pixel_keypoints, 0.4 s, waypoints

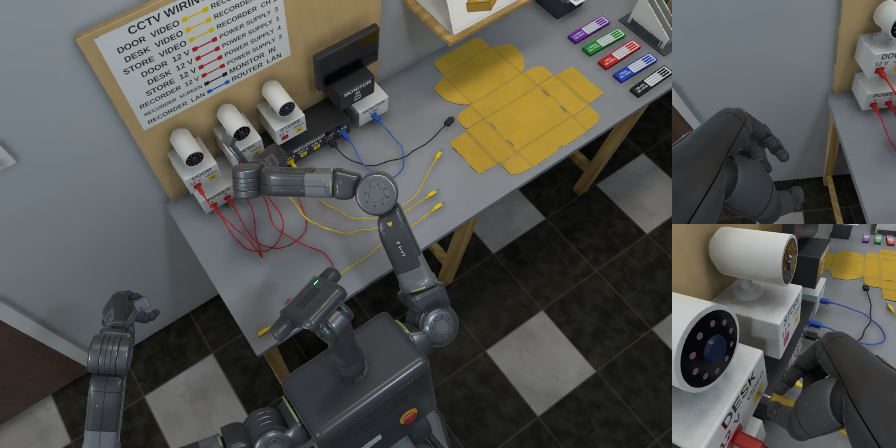R -197 -177 1530, -34 -3 94, 79 -55 26, 1, tips 15 34 124, 16 56 125, 6 45 63, -10 43 57, -22 42 51. L -415 181 1257, 34 8 94, 74 59 -32, 17, tips 15 -25 124, 15 -70 125, 6 -43 74, -10 -40 66, -21 -39 59. Base. Camera 2246, -3 -45 -89

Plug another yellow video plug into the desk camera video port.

R438397499425404500429400499t504519493i503482493m500500500r500500499l500500500 L274626500317626501308614499t500500500i500500500m500500500r500500500l500500500 B500500500
